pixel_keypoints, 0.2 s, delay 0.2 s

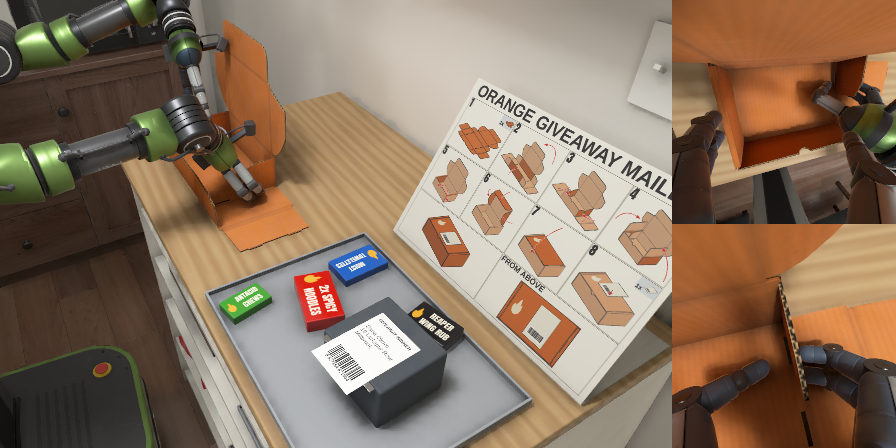R -167 -73 1088, 46 57 68, 39 56 -73, 27, tips 0 -23 130, 12 22 131, -12 22 130. L -274 -234 1104, 15 90 42, 35 35 -87, 126, tips 0 75 146, 12 -74 147, -12 -74 146. Base. Camera 624, 1 -79 -62

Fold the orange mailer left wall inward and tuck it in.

R379380496411427503421453489t500489499i500510500m500514500 L349232497369332497360315498i500501500m500500500 B500500500
